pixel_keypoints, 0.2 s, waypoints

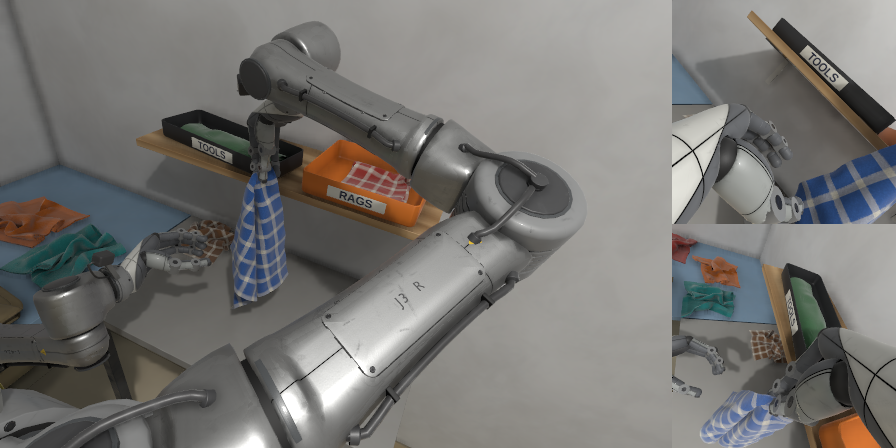R -133 -93 680, -12 90 42, -49 -42 76, 0, tips 17 44 135, 27 53 135, 6 53 136, -11 51 131. L -268 54 749, 87 2 49, 39 56 -73, 43, tips 14 -21 134, 25 -81 135, 7 -81 135, -12 -81 131. Base. Camera 752, 13 -81 -57

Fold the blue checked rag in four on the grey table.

R426319497431424506424419501t503525489i496489495m500492496r500501500 L300537505370554496367527493t500500500i500500500m500501500r500500500 B500500500
